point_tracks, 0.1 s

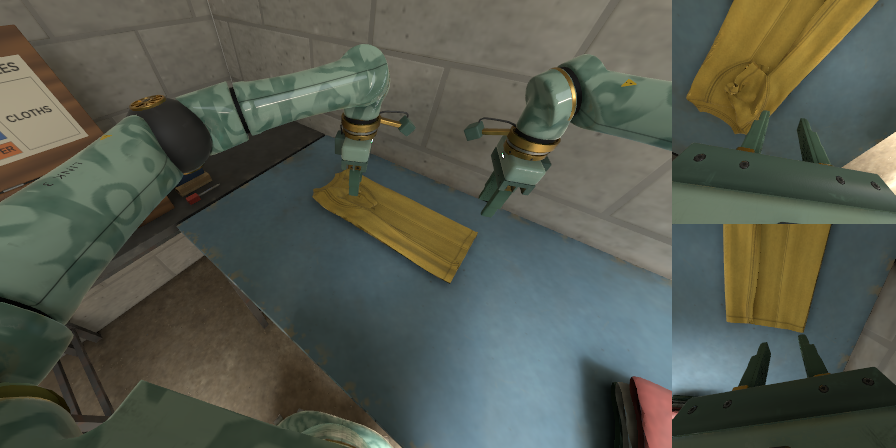R 313 -44 485, -1 66 75, 30 -72 63, 40. L 44 -92 528, 0 65 76, -21 74 -63, 40. Base. Camera 1298, 0 -65 -76
0: (522.2, 150.0, 0.395)
1: (488.1, 211.7, 0.466)
2: (484.9, 192.5, 0.504)
10: (358.8, 131.7, 0.437)
11: (352.5, 190.9, 0.509)
12: (356.7, 174.0, 0.547)
base: (0.000, 0.000, 0.000)

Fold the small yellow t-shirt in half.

0: (524.2, 149.9, 0.396)
1: (487.8, 211.0, 0.468)
2: (487.5, 192.6, 0.505)
10: (366.7, 135.2, 0.430)
11: (360.3, 194.7, 0.502)
12: (362.7, 177.1, 0.540)
